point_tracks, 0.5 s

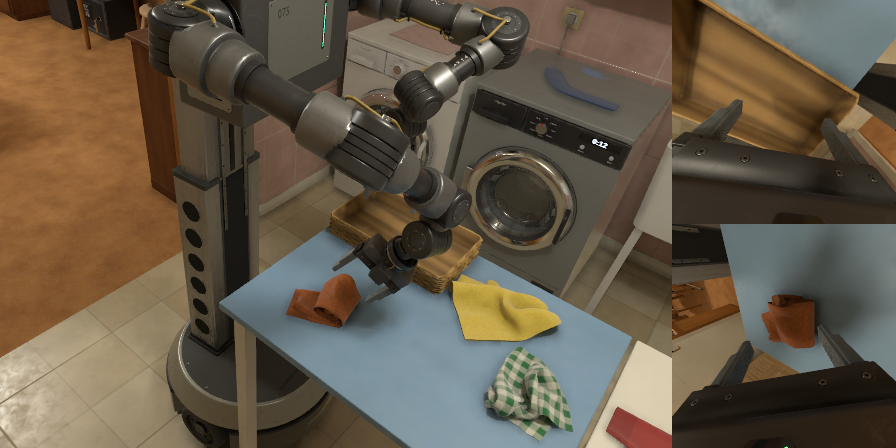R 40 121 1157, -62 45 64, 70 70 18, 90. L 131 -58 1328, -9 78 62, -91 -31 27, 110. Base. Camera 903, 9 -78 -62
0: (393.4, 257.0, 1.080)
1: (335.9, 262.7, 1.147)
2: (372.1, 298.3, 1.167)
10: (397.3, 156.2, 1.254)
11: (364.5, 190.8, 1.345)
12: (415.1, 207.0, 1.311)
base: (0.000, 0.000, 0.000)

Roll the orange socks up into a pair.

0: (399.9, 270.3, 1.095)
1: (340.4, 269.4, 1.155)
2: (372.2, 306.6, 1.182)
10: (396.9, 156.5, 1.253)
11: (364.1, 191.0, 1.345)
12: (414.7, 207.3, 1.310)
